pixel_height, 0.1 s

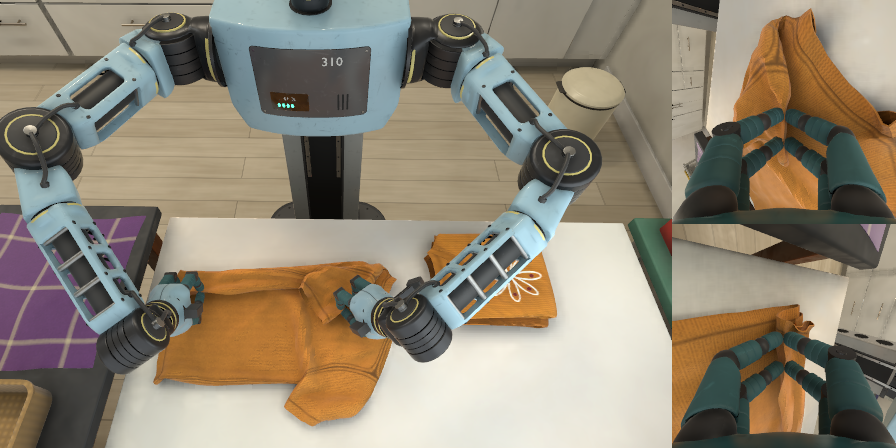R -278 721 314, -2 76 65, -3 -65 76, 0, tips 19 -9 128, 19 7 128, -19 8 129, -19 -8 128. L 22 719 291, -38 79 48, 49 61 -62, 0, tips 17 8 129, 19 -7 128, -19 -7 128, -19 7 128. Base. Camera 749, -1 84 54, 100 1 0

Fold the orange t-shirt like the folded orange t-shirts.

R188293029t500509497i500485493m500484492r500516493 L351303031t501491496i500514493m500514493r500486493 B500500500
